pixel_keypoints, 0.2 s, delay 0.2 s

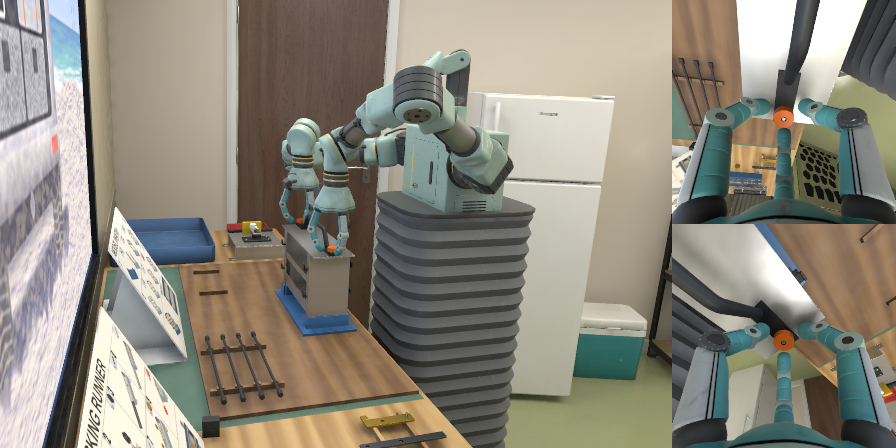R -100 -16 1668, -4 97 24, -59 -22 78, 38, tips 0 -27 146, 23 13 146, -23 14 147. L -8 54 1398, -5 97 24, 56 -17 81, 38, tips 0 27 147, 23 -13 147, -23 -13 147. Base. Camera 611, 4 -97 -23

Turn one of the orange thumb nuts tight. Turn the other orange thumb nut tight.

R466429499469493501460488497t500504500i496498500m504498500 L498459500501529498490535502t500493500i495503500m505502500 B500500500
